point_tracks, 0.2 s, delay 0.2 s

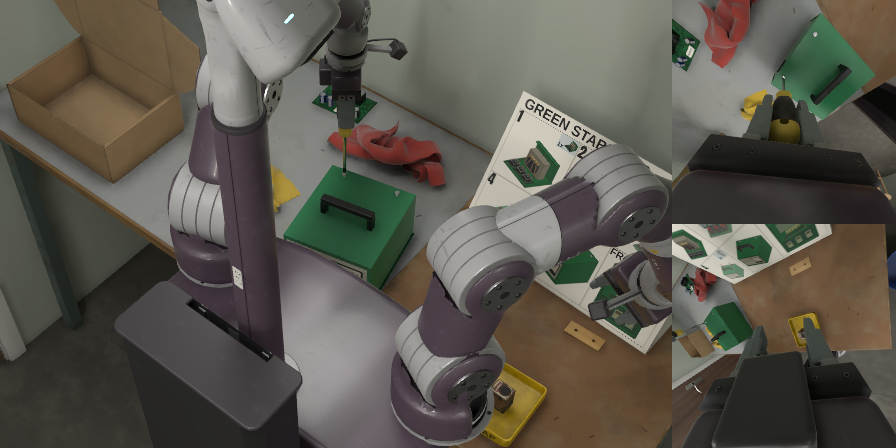R 416 112 1505, -15 21 97, 56 82 -9, 54. L 19 -196 1776, 1 65 76, -1 76 -65, 33. Base. Camera 2313, 0 -65 -76
0: (648.1, 285.7, 1.389)
1: (597.8, 277.3, 1.509)
2: (626.8, 318.0, 1.502)
10: (345.6, 60.1, 1.685)
11: (345.5, 122.9, 1.759)
12: (345.6, 102.2, 1.793)
base: (0.000, 0.000, 0.000)

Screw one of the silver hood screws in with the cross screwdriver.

0: (648.0, 285.6, 1.389)
1: (597.8, 277.3, 1.509)
2: (626.8, 317.9, 1.502)
10: (345.2, 62.5, 1.690)
11: (345.0, 118.5, 1.775)
12: (345.4, 110.7, 1.788)
